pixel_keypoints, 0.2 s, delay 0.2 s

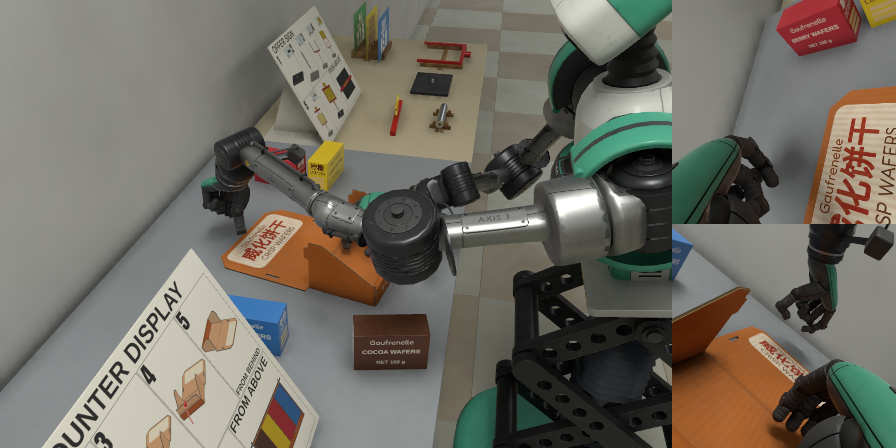R 44 42 1131, -37 74 57, -91 -41 -6, 27, tips 15 27 123, 21 69 125, 4 69 126, -13 69 122, -27 71 109. L -190 3 1136, -6 88 46, 38 45 -81, 29, tips 16 -16 107, 16 -77 108, 6 -44 74, -10 -41 66, -21 -39 60. Base. Camera 683, -1 -83 -55

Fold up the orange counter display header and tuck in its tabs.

R548468506540551507505529506t501476501i500500500m500500500r500500500l500500500 L396430524398526518391507521t500500500i500500500m500500500l500500500 B500500500
